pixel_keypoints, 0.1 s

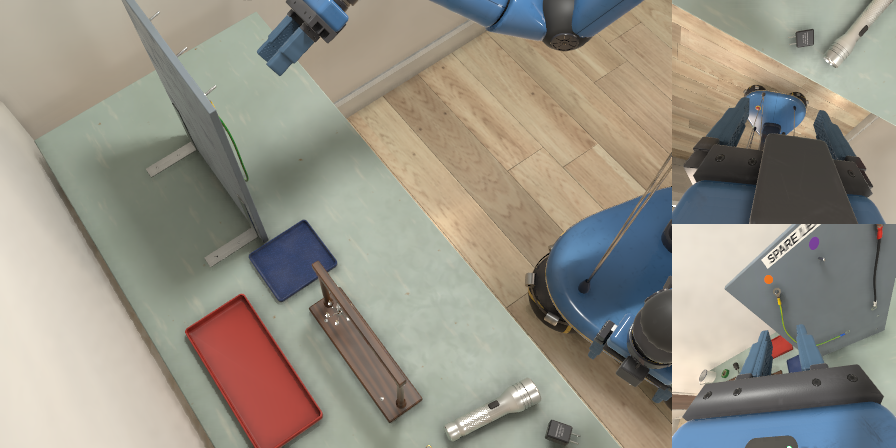R -95 -251 1195, -69 70 16, -39 -55 74, 36. L 425 212 1143, 9 43 90, -77 -54 34, 94. Base. Camera 1338, -9 -43 -90

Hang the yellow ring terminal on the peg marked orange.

R496159501448257501436236501 L812681500 B500500500
